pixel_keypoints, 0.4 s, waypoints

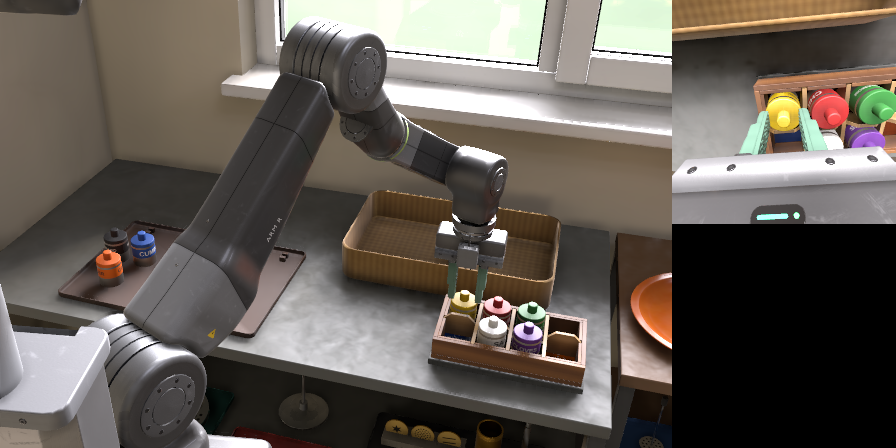R 221 116 1305, -1 86 51, 96 16 -25, 34. Base. Camera 858, 0 -86 -51

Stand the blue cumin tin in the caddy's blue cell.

R615477492 B500500500
